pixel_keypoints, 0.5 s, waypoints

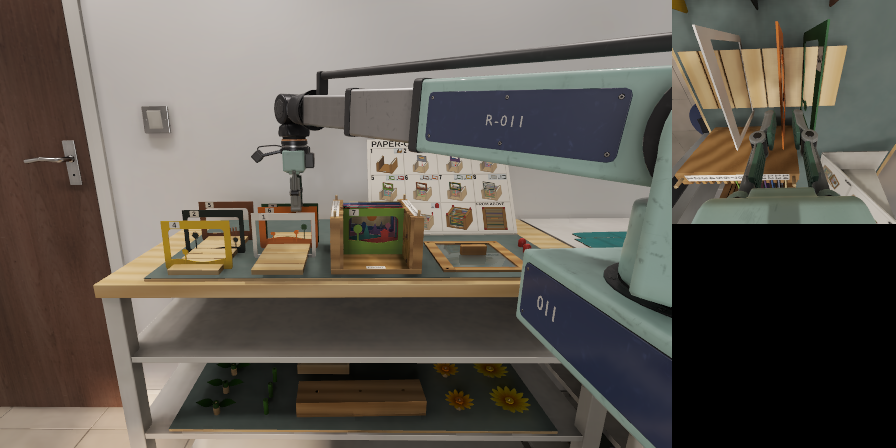R -99 -50 913, 1 97 25, 1 -25 97, 21. Base. Camera 1108, -1 -97 -25

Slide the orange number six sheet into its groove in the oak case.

R458398501460470511461468490 B500500500
